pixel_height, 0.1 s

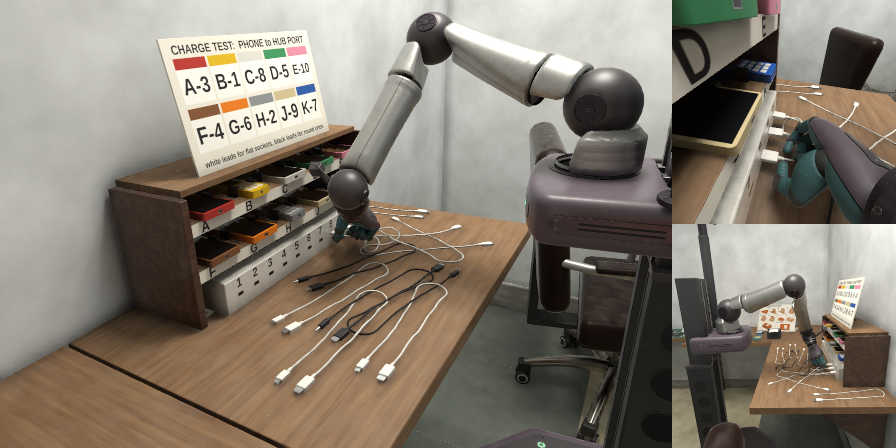R -4 458 1058, -37 86 33, 66 0 75, 4, tips 18 33 106, 18 62 108, 6 43 74, -10 40 66, -21 39 59. Base. Camera 479, -2 37 93, 100 5 0

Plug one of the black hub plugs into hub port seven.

R343236025500500500501t500500500i500500500m500501499r500500500l500500501 B500500500
